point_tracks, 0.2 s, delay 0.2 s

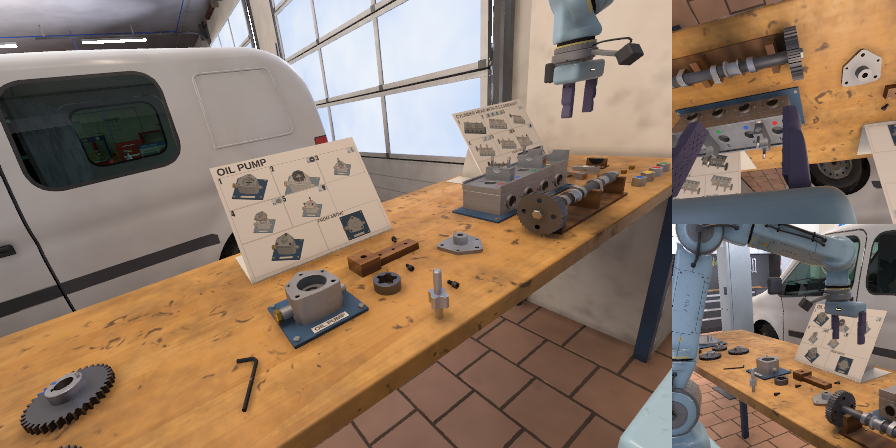R 464 -225 611, 16 92 35, -85 31 -43, 72. Base. Camera 351, -16 -92 -35
0: (574.3, 42.3, 0.569)
1: (579.3, 106.9, 0.631)
2: (555.1, 113.8, 0.591)
base: (0.000, 0.000, 0.000)

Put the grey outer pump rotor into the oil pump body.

0: (573.9, 42.1, 0.569)
1: (579.0, 106.8, 0.630)
2: (554.7, 113.8, 0.590)
base: (0.000, 0.089, 0.000)
